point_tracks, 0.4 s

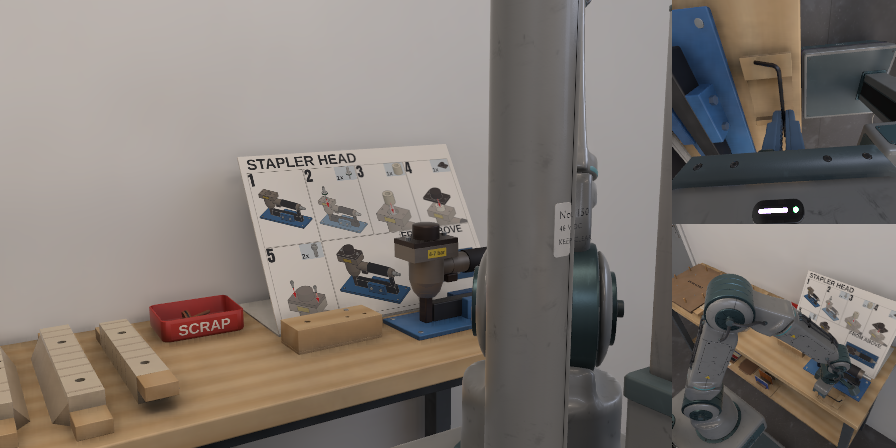R 268 131 1037, -10 99 9, 48 13 -87, 4. Camera 355, -3 -98 -18
0: (525.6, 231.3, 1.026)
1: (509.7, 309.4, 1.048)
2: (521.0, 313.3, 1.027)

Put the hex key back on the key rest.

0: (525.1, 242.3, 1.028)
1: (505.8, 318.7, 1.057)
2: (524.2, 325.4, 1.023)
